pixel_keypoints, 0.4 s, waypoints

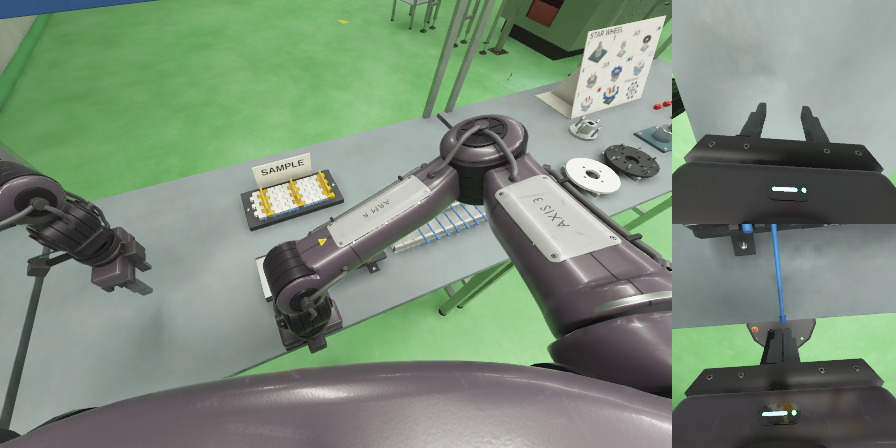R -47 241 574, 0 56 83, 93 -31 22, 1. L -423 120 587, -1 56 83, -40 -76 52, 50. Base. Camera 665, 0 -56 -83

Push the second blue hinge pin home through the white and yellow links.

R472641503474666503480661501 L271541501309559501310600501 B500500500
